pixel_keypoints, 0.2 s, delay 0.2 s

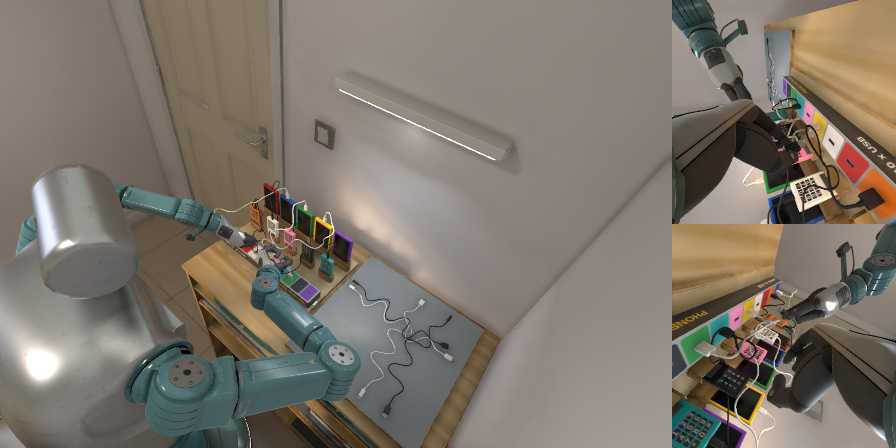R -163 93 1112, 56 -24 80, -77 -50 39, 11, tips 17 28 107, 18 65 108, 6 43 74. L -286 51 1191, 42 9 90, -76 -51 40, 3, tips 15 -34 124, 16 -59 125, 6 -45 63. Base. Camera 1843, 9 -70 -71

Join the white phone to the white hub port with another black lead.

R418579527450559517443549520t500500500i500500500m500500500 L391536536417528525420531528t503476490i504524490m500500500 B500500500
